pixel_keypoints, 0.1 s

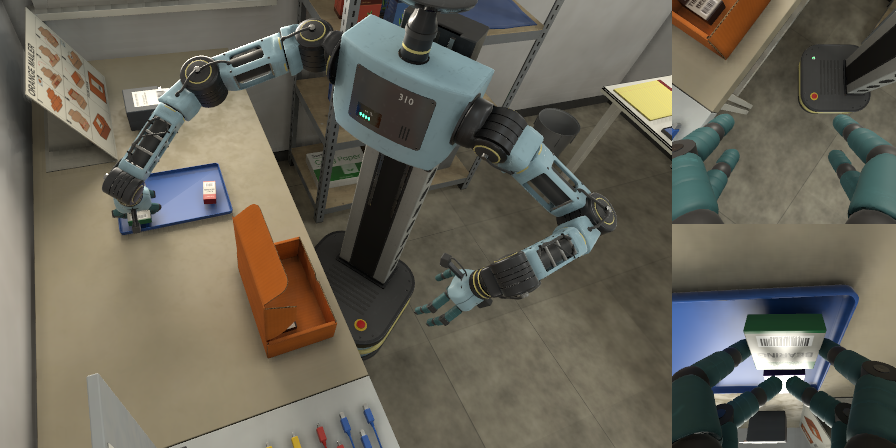R -533 -47 1235, -27 17 95, -94 18 -29, 52, tips 19 -33 131, 19 35 131, -19 9 126, -19 -9 126. L 222 166 1014, -46 34 82, 55 -62 56, 87, tips 19 51 132, 19 -52 131, -19 -52 131, -19 52 131. Base. Camera 1794, 13 -61 -78

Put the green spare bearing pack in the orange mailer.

R299442475316456475293462477t500516497i500473493m500500500r500500500 L637592500609586498589634502t500500500i500500500m500500500r500500500 B500500500
